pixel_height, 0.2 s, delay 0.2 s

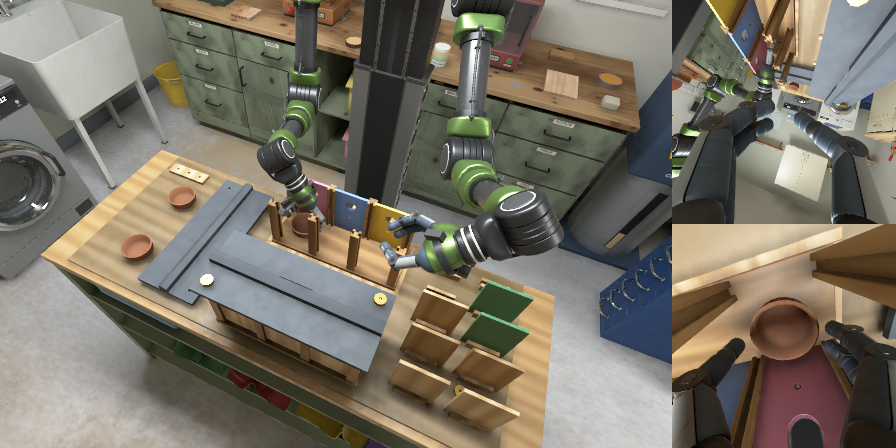R -58 854 692, 3 100 8, -82 -2 57, 88, tips 0 -53 145, 12 52 147, -12 53 147. L 129 558 411, -57 58 58, -55 25 -80, 21, tips 0 20 146, 12 -18 146, -12 -19 146. Base. Camera 936, 3 78 62, 100 -4 0

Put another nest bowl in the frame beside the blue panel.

R297197172501501500499t500500500i500500500m500500500 L392238378500500500501t500500500i500500500m500500500 B500500500
